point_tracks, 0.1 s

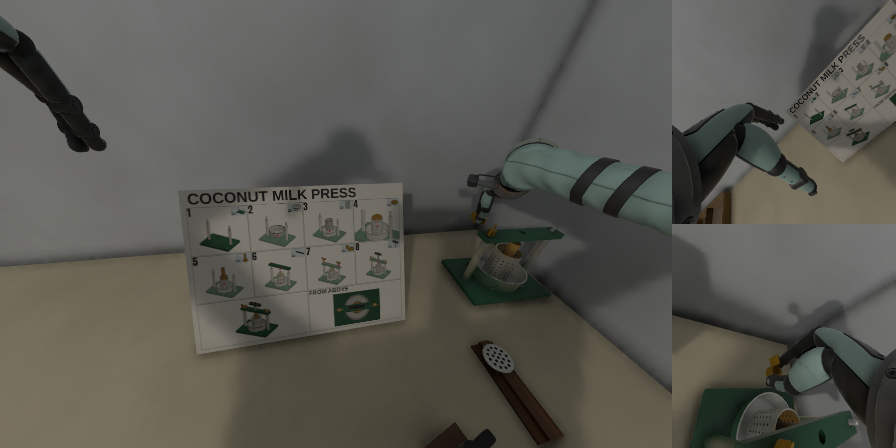R 371 -17 581, -6 82 58, 43 -50 75, 6, tips 14 24 105, 14 48 106, 5 38 53. L -204 -45 153, -6 82 57, 20 57 -80, 81, tips 13 10 103, 18 -89 104, 3 -90 105. Base. Camera 453, 6 -82 -57
0: (500.2, 172.8, 0.512)
1: (478.1, 219.0, 0.571)
2: (477.6, 214.1, 0.591)
3: (0.014, 0.024, 0.105)
4: (0.014, 0.048, 0.106)
5: (0.005, 0.038, 0.053)
10: (-184.3, -155.1, 0.085)
11: (-50.0, 190.3, 0.113)
12: (86.8, 137.9, 0.193)
13: (0.013, 0.010, 0.103)
14: (0.018, -0.089, 0.104)
15: (0.003, -0.090, 0.105)
base: (0.000, 0.000, 0.000)

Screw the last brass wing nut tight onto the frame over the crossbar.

0: (528.4, 163.3, 0.486)
1: (501.8, 212.2, 0.547)
2: (502.0, 208.9, 0.561)
3: (0.015, 0.035, 0.101)
4: (0.016, 0.037, 0.102)
5: (0.005, 0.038, 0.054)
10: (-182.9, -154.2, 0.085)
11: (-49.4, 190.2, 0.113)
12: (87.0, 137.9, 0.194)
